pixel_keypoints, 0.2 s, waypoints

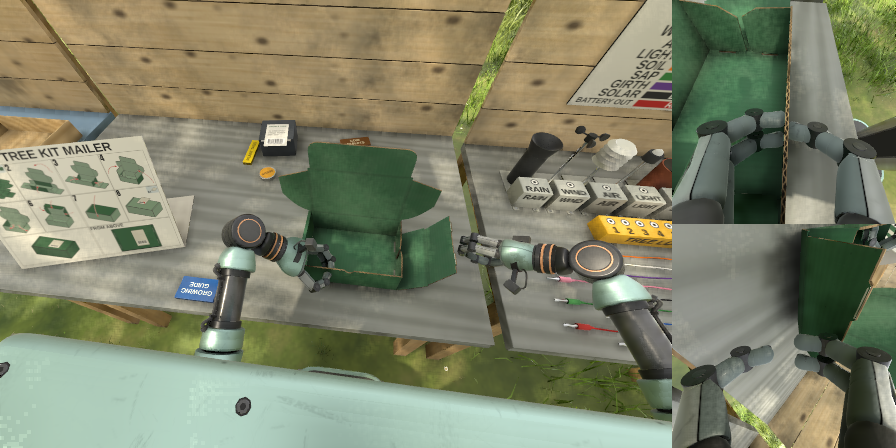R 311 67 650, -65 -1 76, -66 -49 -57, 20, tips 0 -19 129, 12 18 130, -12 18 130. L -12 121 652, 74 44 51, -11 83 -55, 0, tips 0 10 128, 12 -5 130, -12 -6 129. Base. Head 7 56. Camera 661, 0 -56 -83

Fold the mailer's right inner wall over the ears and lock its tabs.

R659558568612555559605543554t500500500i500500500m500500500 L454546512494579510495568510t500487492i500512494m500509495 B500500500 E499500
